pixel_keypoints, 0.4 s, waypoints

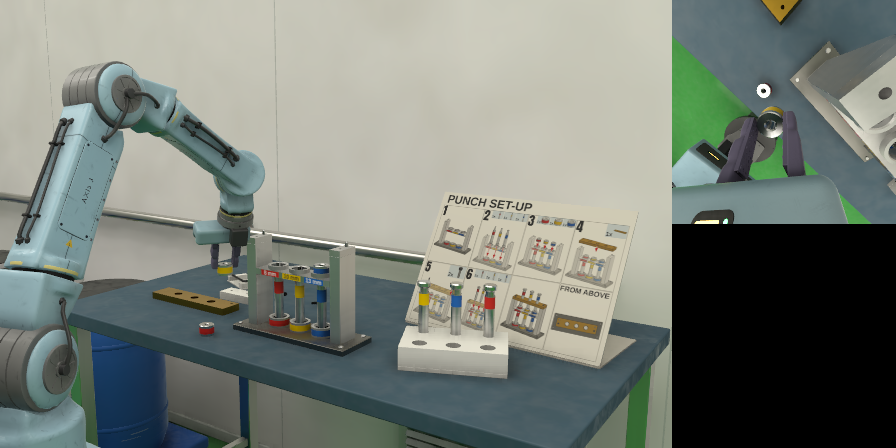R -208 73 1481, -13 86 48, 93 -6 37, 29. Base. Camera 497, 0 -98 -18

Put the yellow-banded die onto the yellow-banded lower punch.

R449452491438533494448532487 B500500500
